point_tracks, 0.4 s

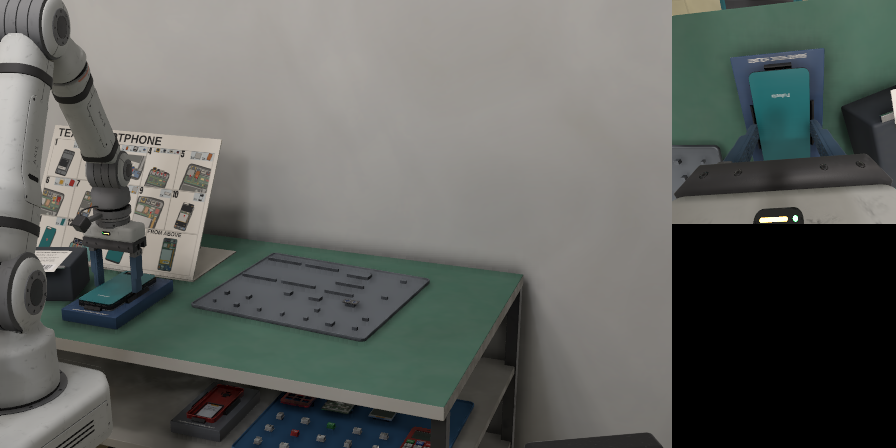R -416 111 1872, 0 95 31, -93 -11 36, 73. Base. Camera 1539, -1 -95 -31
0: (112.2, 221.7, 1.835)
1: (137.8, 284.7, 1.856)
2: (96.4, 278.2, 1.889)
base: (0.000, 0.000, 0.000)

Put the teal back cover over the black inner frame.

0: (111.8, 221.7, 1.836)
1: (141.2, 285.2, 1.853)
2: (93.2, 278.0, 1.892)
